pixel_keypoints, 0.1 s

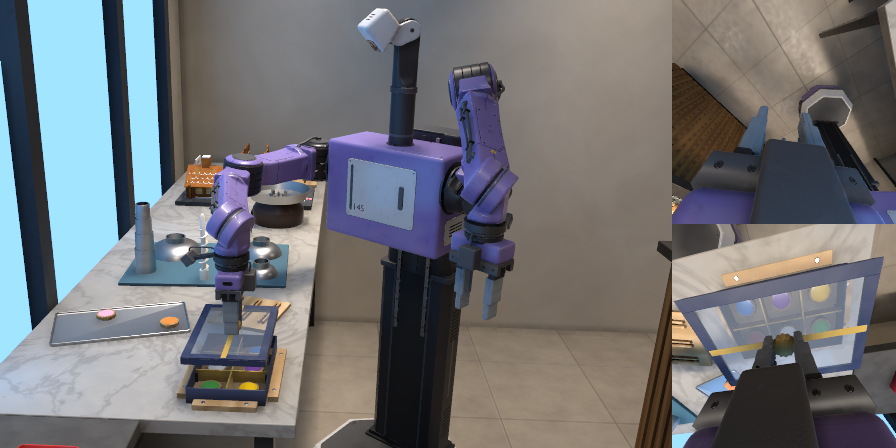R -204 199 1344, -3 95 31, -2 31 -95, 28. L 237 138 1145, -4 95 31, -69 -25 68, 45. Base. Camera 723, 3 -95 -31

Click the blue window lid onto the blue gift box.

R397576504399656494397663514 L645520500
